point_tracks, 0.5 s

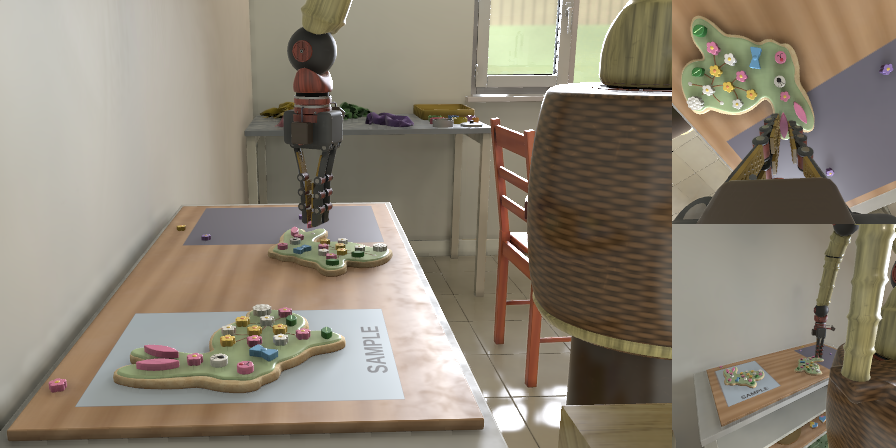R -39 -19 1228, 0 97 25, -89 -12 45, 12. Base. Camera 353, -1 -97 -25
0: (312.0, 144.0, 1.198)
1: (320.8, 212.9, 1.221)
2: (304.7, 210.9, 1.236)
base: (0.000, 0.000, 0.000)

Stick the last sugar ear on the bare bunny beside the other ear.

0: (311.8, 153.3, 1.202)
1: (324.4, 222.3, 1.222)
2: (301.0, 219.2, 1.243)
